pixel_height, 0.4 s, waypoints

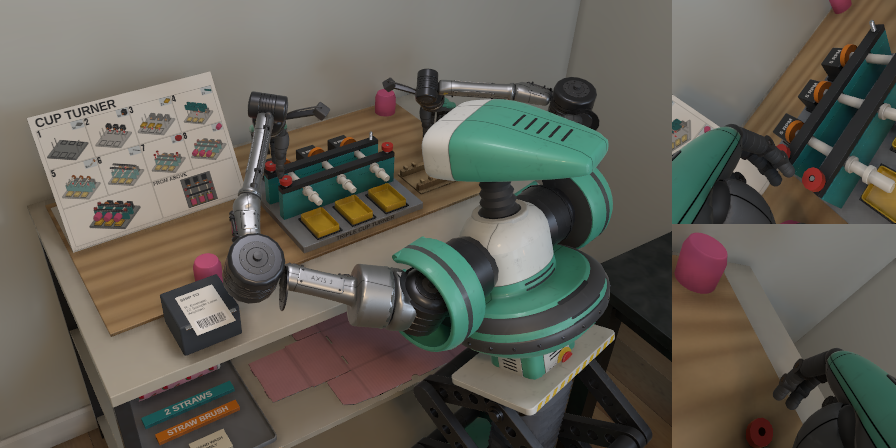R 237 1005 1707, 2 100 5, 40 -5 92, 43, tips 15 18 125, 24 76 126, 6 76 125, -10 40 66, -21 39 59. L -126 874 1356, 0 100 0, 10 0 -99, 42, tips 15 -18 125, 23 -75 126, 6 -75 125, -10 -40 66, -22 -40 59. Base. Camera 1064, 0 61 80, 100 1 0

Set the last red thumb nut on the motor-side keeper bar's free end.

R429140032500500501488t500506500i500493500m500495500l499500499 L279164190t500500500i500500500m500500500r500499500l500500499 B500500500
